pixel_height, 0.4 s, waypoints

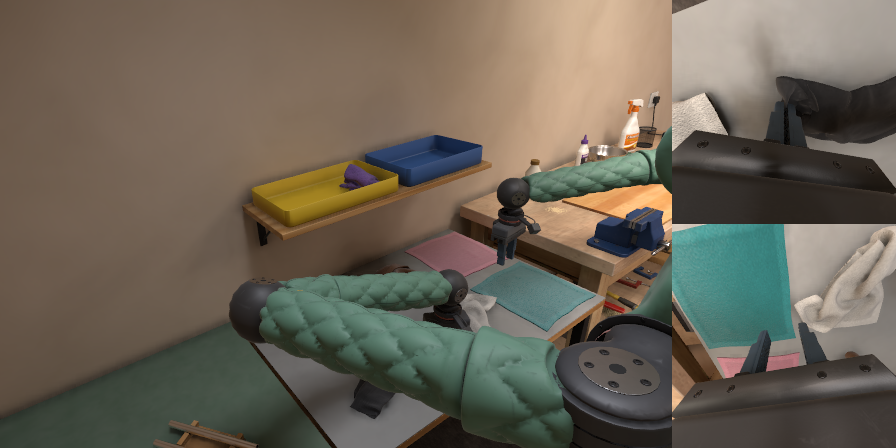R 466 695 1145, 0 100 0, -76 0 -65, 40. L 233 833 908, -4 100 0, -99 -3 -11, 4. Camera 856, -3 43 90, 100 6 0

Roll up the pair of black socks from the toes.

R505257162500500500501 L439347039503499476500
